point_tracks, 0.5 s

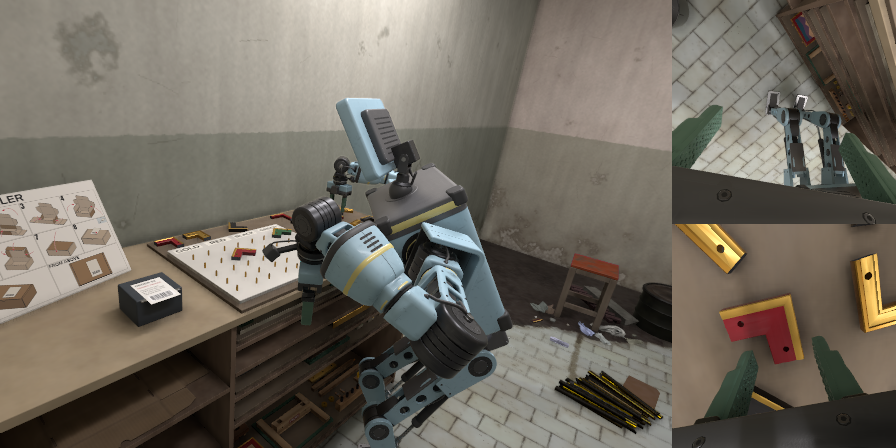R 5 -74 1853, -11 94 34, 83 27 -49, 52. L -59 160 852, -11 81 57, 2 -57 82, 110. Base. Camera 1486, 11 -94 -34
0: (338.8, 182.4, 1.813)
1: (329.7, 205.3, 1.871)
2: (342.4, 209.1, 1.835)
10: (312.1, 254.3, 0.784)
11: (309.8, 276.5, 0.905)
12: (305.2, 320.3, 0.798)
base: (0.000, 0.000, 0.000)

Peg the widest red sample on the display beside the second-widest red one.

0: (336.9, 191.8, 1.821)
1: (327.7, 214.2, 1.880)
2: (340.3, 218.3, 1.844)
10: (312.0, 254.3, 0.784)
11: (309.7, 276.6, 0.905)
12: (305.2, 320.3, 0.798)
